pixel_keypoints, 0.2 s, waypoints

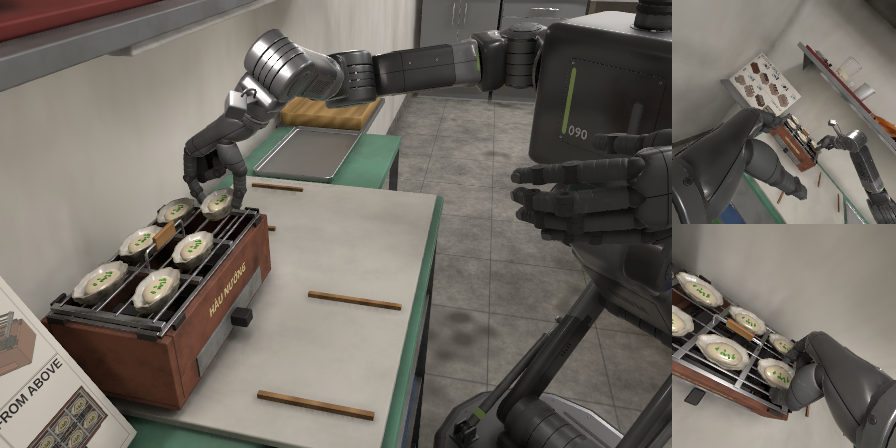R -176 -38 822, 1 89 46, -96 -12 24, 26, tips 15 18 124, 15 72 125, 7 45 62, -10 43 56, -22 42 51. L 207 -56 496, -57 -17 80, 79 -37 49, 96, tips 15 12 123, 21 -106 124, 4 -106 125, -13 -107 122, -28 -104 102. Base. Camera 1397, -1 -87 -49

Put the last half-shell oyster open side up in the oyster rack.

R374362515393479515374476511t500511499i501490498m500499501r500500500l500500500 L867423503764375502688436502i500500500m500500500 B500500500
